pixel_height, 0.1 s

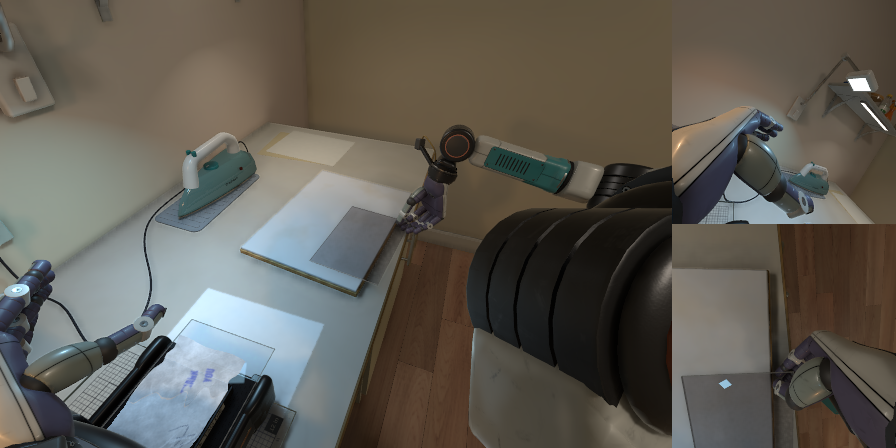R 166 497 633, -76 57 -32, 52 82 22, 1, tips 15 42 121, 20 59 122, 4 56 123, -13 55 120, -27 57 107. L -231 254 206, 16 15 98, 93 32 -20, 93, tips 15 10 122, 21 -103 119, 4 -105 123, -13 -106 119, -28 -102 98. Camera 521, 0 62 78, 100 -1 0

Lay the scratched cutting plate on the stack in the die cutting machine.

R401220026499500502499t504526486i500488496m501490495r501493497l500499500 L095294267
